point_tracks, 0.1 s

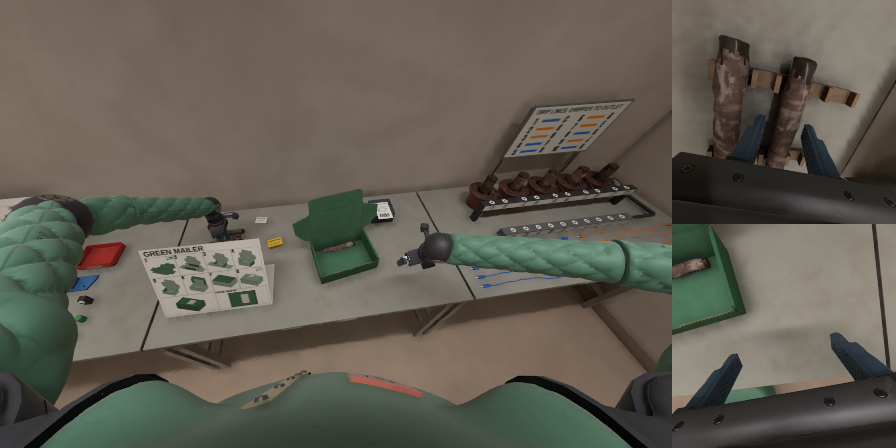R 294 132 837, 0 31 95, 97 -24 8, 110. L -543 86 1108, 3 77 64, 16 63 -76, 45. Base. Head 0 50. Camera 938, 0 -64 -77
0: (426.2, 252.4, 0.723)
1: (397.3, 262.8, 0.832)
2: (429.8, 253.8, 0.842)
10: (216.4, 221.6, 1.031)
11: (223.8, 244.9, 1.083)
12: (226.6, 235.9, 1.132)
base: (0.000, 0.000, 0.000)
head: (0.004, 0.871)

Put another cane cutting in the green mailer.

0: (426.3, 252.6, 0.722)
1: (397.4, 262.9, 0.831)
2: (430.0, 254.0, 0.842)
10: (216.3, 222.2, 1.031)
11: (224.3, 243.7, 1.092)
12: (226.1, 238.1, 1.123)
head: (0.005, 0.871)
